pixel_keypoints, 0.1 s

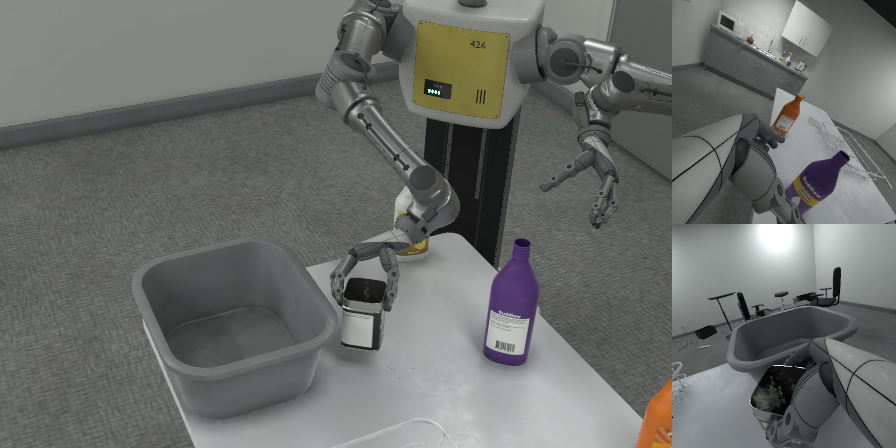R 51 141 1709, -15 97 -19, -98 -12 15, 68, tips 12 8 134, 24 92 135, 6 92 135, -11 92 131. L 451 -47 1783, -71 69 -17, -64 -51 58, 104, tips 9 10 133, 25 -112 135, 6 -113 135, -11 -113 131. Camera 1200, 2 -83 -55

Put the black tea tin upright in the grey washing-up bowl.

R538503494548602495509594493t501524498i499488499m500492499r500497500 L772400500707439500757486500
